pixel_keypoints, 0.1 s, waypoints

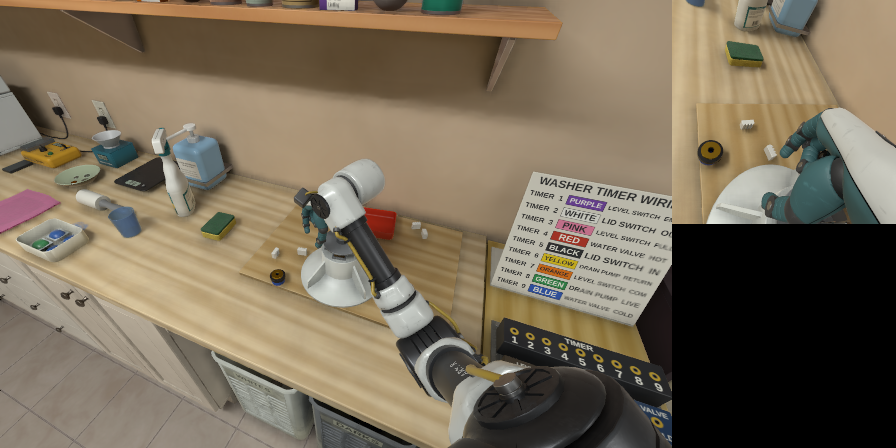R -54 27 711, -16 80 57, -50 -56 65, 26, tips 15 19 124, 15 75 126, 6 43 74, -10 40 66, -21 39 60. Base. Head -35 40. Camera 1537, 0 -76 -65

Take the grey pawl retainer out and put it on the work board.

R509419463506499463494481471t500500500i500500500m500500500r500500500l501501500 B500500500 E502501
